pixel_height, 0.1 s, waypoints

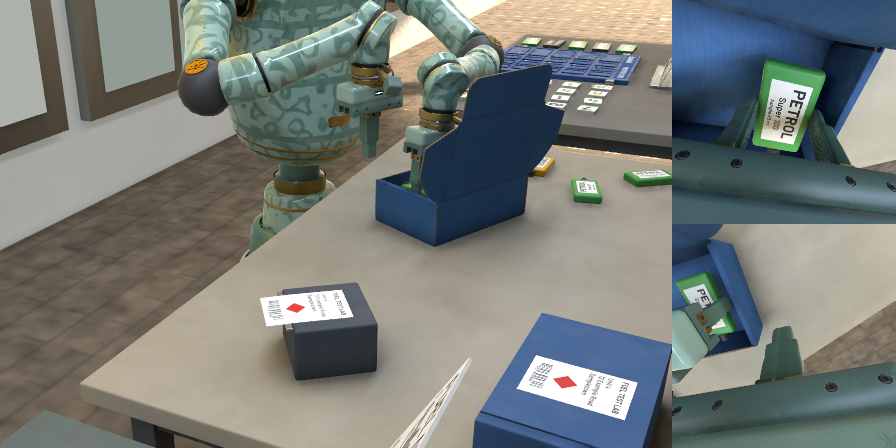R 57 422 1307, 0 100 0, -80 0 -60, 0. L 171 516 1357, -8 100 -5, -78 -10 -62, 55. Base. Camera 589, 0 40 92, 100 0 0

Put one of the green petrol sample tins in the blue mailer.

R368149167500500499501 L425207038499500500494 B500500500
